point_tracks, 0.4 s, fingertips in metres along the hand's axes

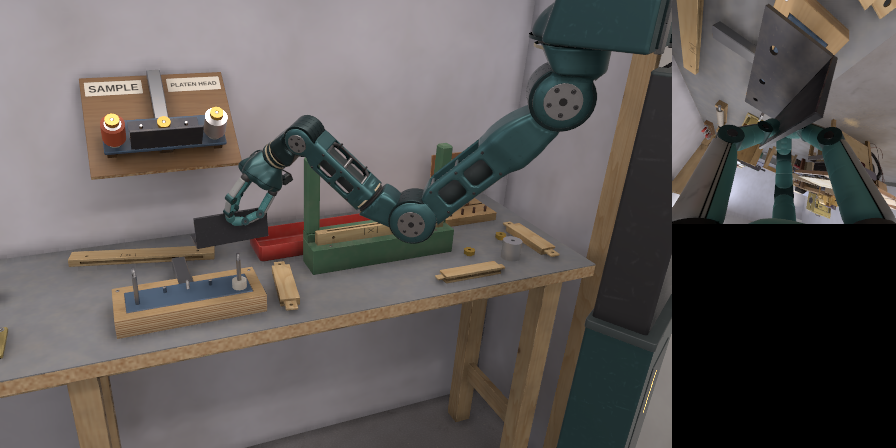R -216 -13 1247, -55 82 16, 39 43 -82, 1, tips 0 -14 152, 6 3 149, -5 3 148. Base. Camera 745, 2 -91 -42
0: (262.8, 169.6, 1.228)
1: (231.1, 215.0, 1.256)
2: (233.6, 219.1, 1.239)
3 thumb: (0.000, -0.014, 0.152)
4 index: (0.006, 0.003, 0.149)
5 middle: (-0.005, 0.003, 0.148)
base: (0.000, 0.000, 0.000)

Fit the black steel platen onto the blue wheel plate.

0: (227.5, 188.9, 1.198)
1: (193.7, 230.3, 1.239)
2: (197.5, 240.8, 1.204)
3 thumb: (0.000, 0.015, 0.134)
4 index: (-0.021, -0.012, 0.125)
5 middle: (0.019, -0.012, 0.126)
